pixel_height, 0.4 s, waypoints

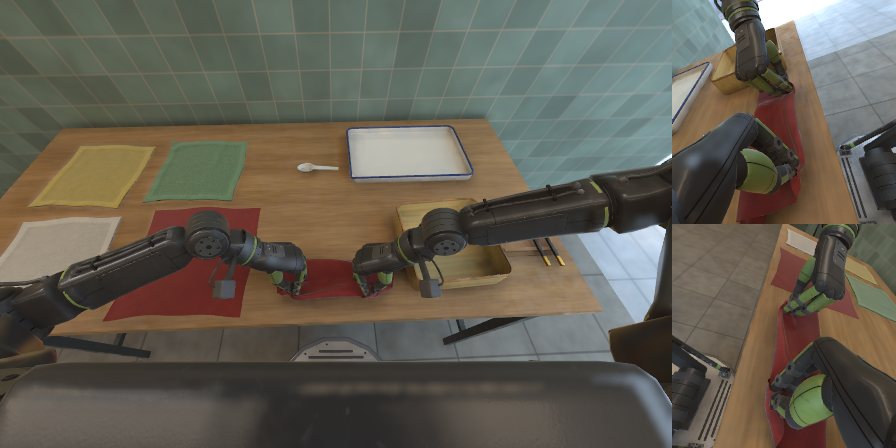R 70 546 178, -4 97 -23, -98 2 22, 0, tips 16 33 123, 23 44 124, 6 42 123, -10 43 56, -22 42 51. L -93 539 177, 8 97 -24, -95 1 -30, 0, tips 15 -40 124, 25 -47 125, 6 -42 123, -10 -43 56, -22 -41 51. Base. Head 0 57. Camera 577, 0 84 54, 100 0 0

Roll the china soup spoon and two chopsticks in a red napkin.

R365289023t503529487i494487493m498489492r500500500l501500500 L294289028501500500500t505466481i492516492m498512492r500501500l501501501 B500500500 E498499
